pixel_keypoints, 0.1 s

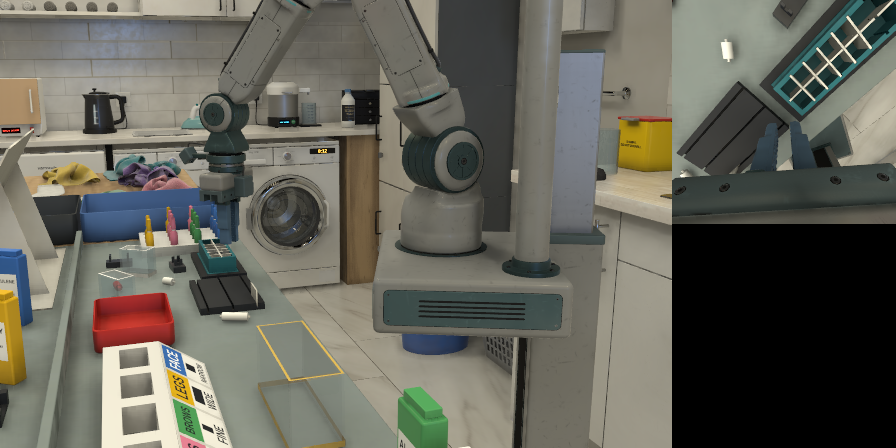R -196 22 1295, 0 98 22, 39 -20 90, 13. Base. Camera 381, -1 -98 -21

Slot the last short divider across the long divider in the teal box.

R400427454394531456410526452
